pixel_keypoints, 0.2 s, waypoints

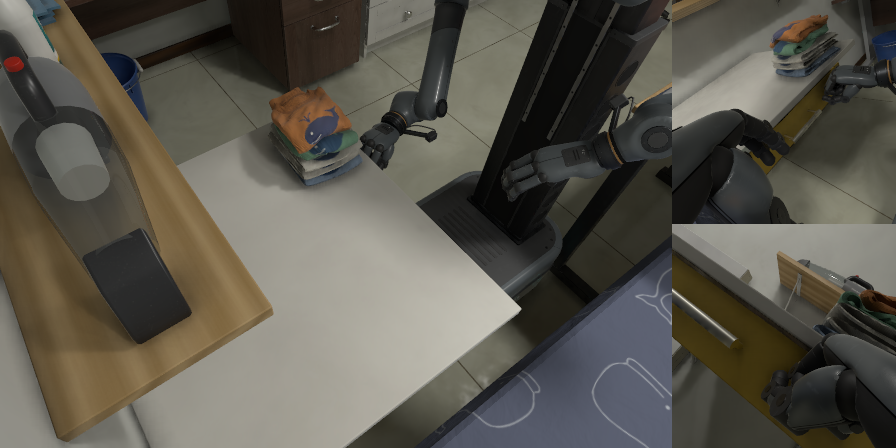R 68 -112 1108, -44 87 23, -41 4 -91, 0, tips 38 63 102, 25 42 64, 6 41 67, -13 37 59. L 378 -84 910, -12 39 91, 99 -3 14, 77, tips 17 0 124, 28 -93 125, 6 -93 124, -17 -93 121. Base. Camera 1496, 0 -57 -82

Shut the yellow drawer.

R559351505538421506535421506t499501500i500500500m500502503r500501500 L728385500716434500668435499t500502500i500498500m500497500r500497500 B500500501
